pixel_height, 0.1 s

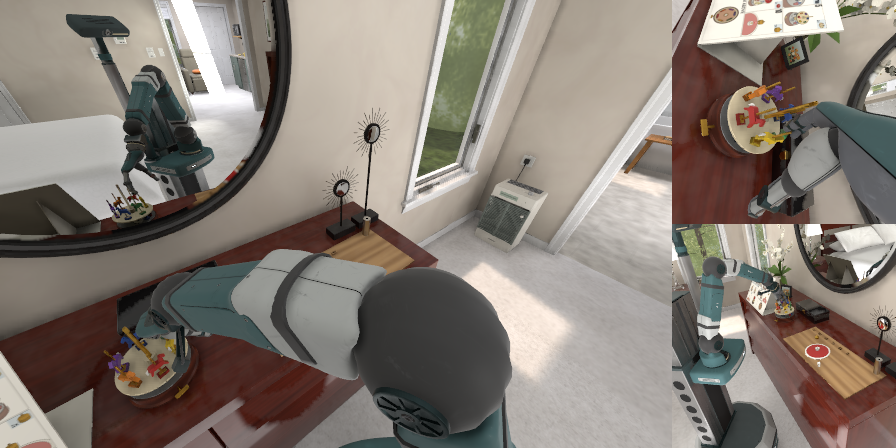R -339 516 287, 3 94 34, -100 3 1, 96, tips 15 -10 123, 21 104 125, 4 104 126. Base. Camera 675, 0 60 80, 100 0 0

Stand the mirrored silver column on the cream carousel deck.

R182331159500501500500t500500500i500500500m500500500 B500500500
